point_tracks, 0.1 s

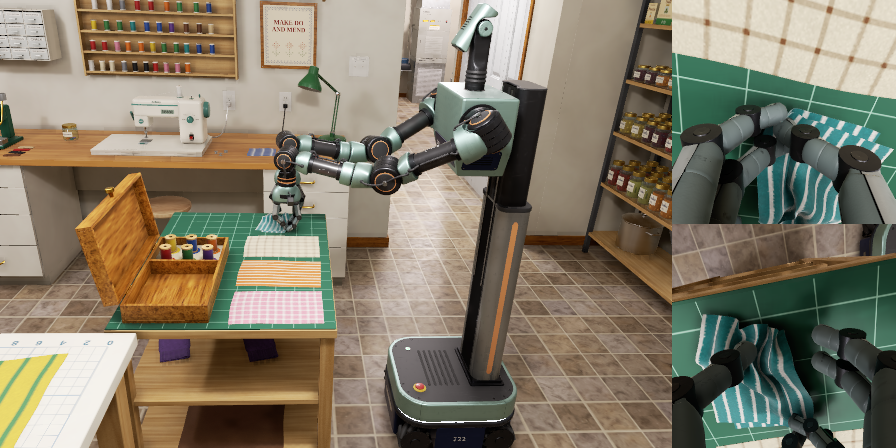R -169 -54 1839, -3 92 38, 100 6 -6, 42, tips 0 -30 146, 12 29 146, -12 29 147. L -163 8 1743, -4 91 41, -98 4 -20, 0, tips 0 1 142, 12 -6 145, -12 5 144. Base. Camera 1582, 3 -92 -40
0: (286.5, 174.5, 1.794)
1: (277.8, 207.0, 1.841)
2: (295.3, 208.1, 1.837)
3: (0.000, -0.030, 0.146)
4: (0.012, 0.029, 0.146)
5: (-0.012, 0.029, 0.147)
10: (285.6, 191.4, 1.694)
11: (282.5, 225.6, 1.741)
12: (288.5, 225.3, 1.745)
13: (0.000, 0.001, 0.142)
14: (0.012, -0.006, 0.145)
15: (-0.012, 0.005, 0.144)
base: (0.000, 0.000, 0.000)

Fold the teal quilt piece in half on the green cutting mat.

0: (286.0, 174.5, 1.791)
1: (280.5, 207.2, 1.838)
2: (291.6, 207.9, 1.836)
3: (0.000, -0.019, 0.146)
4: (0.012, 0.017, 0.146)
5: (-0.012, 0.017, 0.147)
10: (285.6, 191.5, 1.694)
11: (282.5, 225.7, 1.741)
12: (288.5, 225.4, 1.745)
13: (0.000, -0.013, 0.134)
14: (0.012, 0.005, 0.140)
15: (-0.012, 0.016, 0.138)
